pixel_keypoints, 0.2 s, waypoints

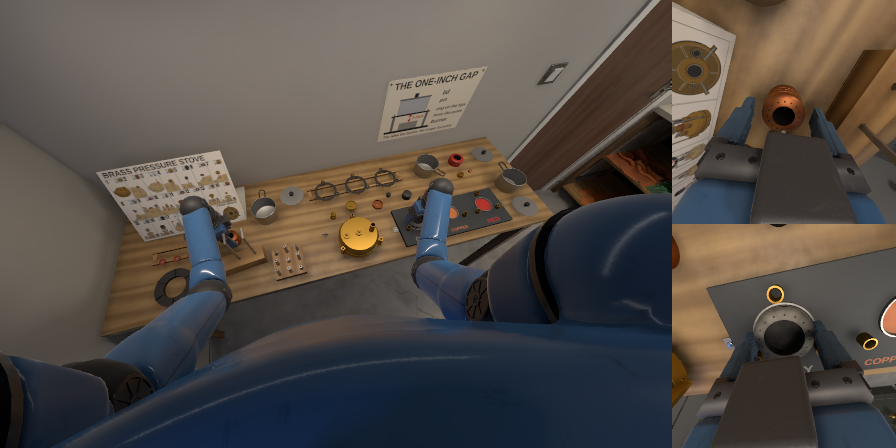R 348 -25 958, -2 42 91, 97 -22 13, 81. L -426 49 901, 8 45 89, 50 75 -43, 80. Base. Camera 859, 0 -49 -87

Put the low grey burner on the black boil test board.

R591469500568495499591486501 L378499511397527519392511500
